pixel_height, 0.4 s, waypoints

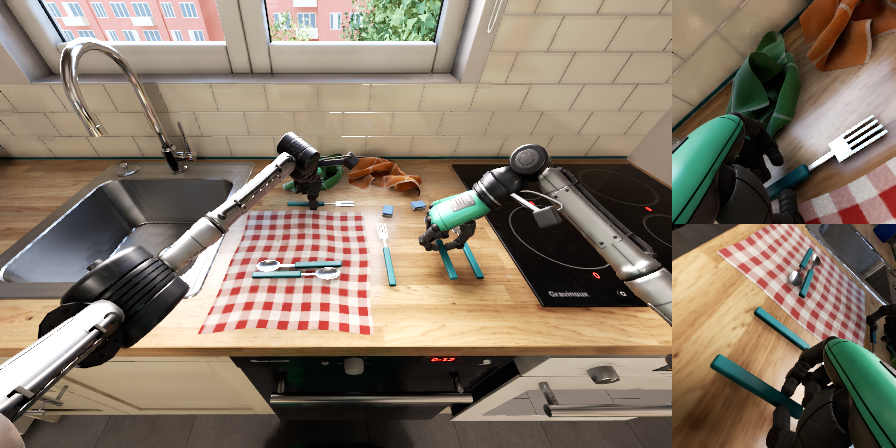R 221 412 355, 3 100 0, -100 3 0, 3, tips 18 33 106, 19 58 108, 7 45 62, -10 43 56, -22 42 51. L -56 430 538, 0 100 -3, 0 -3 -100, 14, tips 17 -26 106, 17 -67 108, 6 -44 74, -10 -40 66, -21 -39 60. Base. Head 0 39. Camera 590, 0 69 73, 100 0 0

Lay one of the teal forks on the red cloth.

R438249177500500500497t500506498i501491495m500499501r500500500l501499501 L315207141501500500499t500500500m500500500r500500500l499500500 E501500
